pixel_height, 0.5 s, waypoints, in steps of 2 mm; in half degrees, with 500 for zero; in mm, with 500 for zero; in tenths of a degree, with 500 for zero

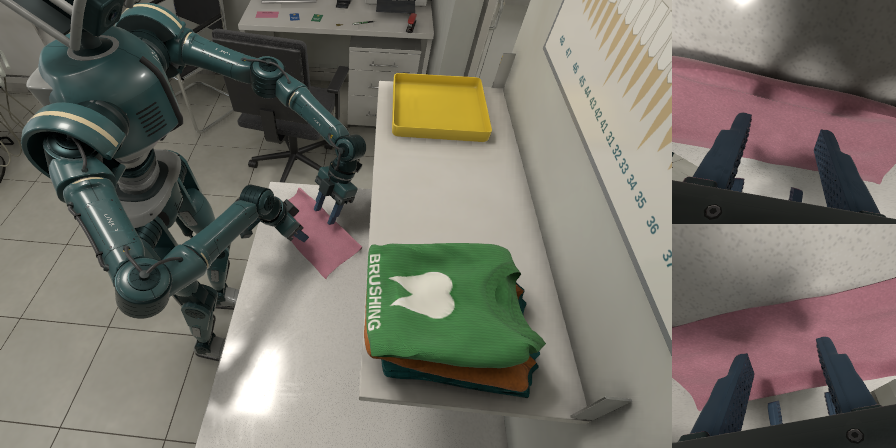R -105 854 653, 34 90 28, -64 -1 77, 51. L -31 857 715, -32 91 -25, 63 1 -78, 51. Base. Camera 1813, 0 78 62, 100 0 0

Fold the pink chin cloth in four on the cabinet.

R301232468500501499497 L326216469500501500497 B500500500
